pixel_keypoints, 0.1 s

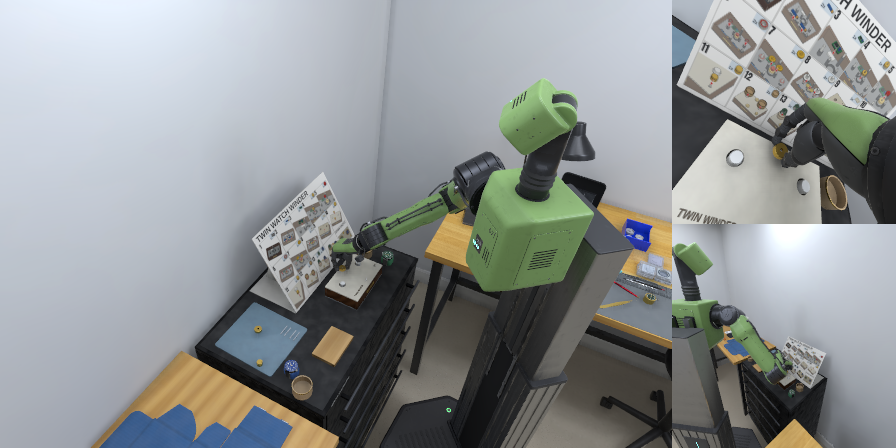R 21 147 1658, -3 74 67, -82 -40 41, 1, tips 1 34 125, 29 56 125, 7 45 69, -10 42 62. Base. Camera 2147, 2 -76 -66

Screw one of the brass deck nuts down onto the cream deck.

R506525500507563501504561499t511507499i495492497m500500499r500500499 B500500500
